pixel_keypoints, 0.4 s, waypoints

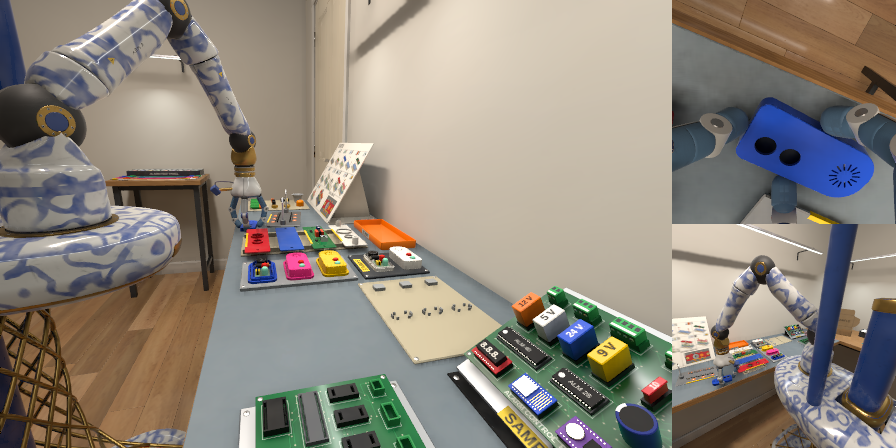R -271 2 941, -1 96 26, -13 -26 96, 53, tips 0 -34 147, 30 17 147, -30 17 147. Base. Camera 265, 2 -97 -26

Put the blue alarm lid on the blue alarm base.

R410437496410498507413492487t500510497i486493496m513493496 B500500500
